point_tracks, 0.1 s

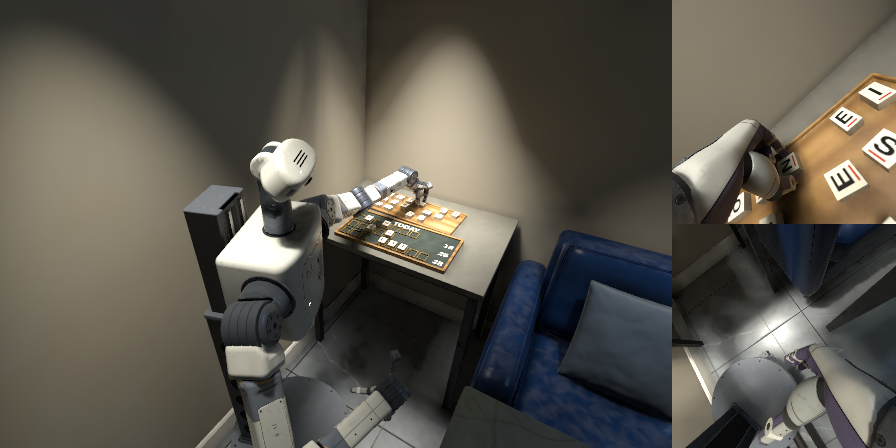R 96 524 1117, -64 30 71, 73 53 43, 96, tips 15 -12 123, 21 106 124, 4 106 125, -13 107 122, -28 104 102. L 411 -103 1770, 9 79 60, -68 49 -54, 14, tips 15 -26 124, 15 -66 126, 6 -43 74, -10 -40 66, -21 -39 59. Base. Camera 1672, -2 -84 -54
0: (396.6, 397.4, 1.032)
1: (353.1, 389.4, 1.092)
2: (379.6, 401.9, 1.143)
3: (0.015, -0.012, 0.123)
4: (0.021, 0.106, 0.124)
5: (0.004, 0.106, 0.125)
6: (-0.013, 0.107, 0.122)
7: (-0.028, 0.104, 0.102)
10: (421.8, 180.0, 1.698)
11: (418.6, 203.2, 1.761)
12: (422.6, 200.0, 1.780)
13: (0.015, -0.026, 0.124)
14: (0.015, -0.066, 0.126)
15: (0.006, -0.043, 0.074)
16: (-0.010, -0.040, 0.066)
17: (-0.021, -0.039, 0.059)
base: (0.000, 0.000, 0.000)

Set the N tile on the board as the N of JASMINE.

0: (396.7, 397.3, 1.032)
1: (353.2, 389.3, 1.092)
2: (379.7, 401.8, 1.143)
10: (421.8, 179.8, 1.698)
11: (419.5, 202.4, 1.765)
12: (421.8, 200.5, 1.775)
13: (0.016, -0.039, 0.121)
14: (0.017, -0.053, 0.122)
15: (0.006, -0.043, 0.071)
16: (-0.010, -0.040, 0.063)
17: (-0.021, -0.039, 0.056)
